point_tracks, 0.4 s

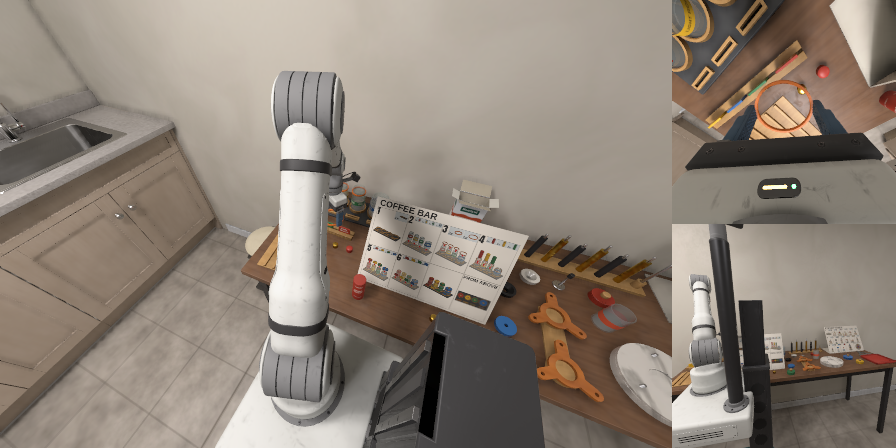R -12 -32 883, -1 68 74, 52 63 -58, 80. Base. Head -66 47. Camera 757, 0 -68 -73
0: (331.6, 189.0, 0.795)
1: (324.9, 206.4, 0.912)
2: (338.9, 223.0, 0.854)
base: (0.000, 0.000, 0.000)
head: (-1.149, 0.820)

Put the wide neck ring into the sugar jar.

0: (357.4, 177.5, 0.806)
1: (349.4, 196.7, 0.922)
2: (361.5, 211.4, 0.867)
head: (-1.148, 0.820)
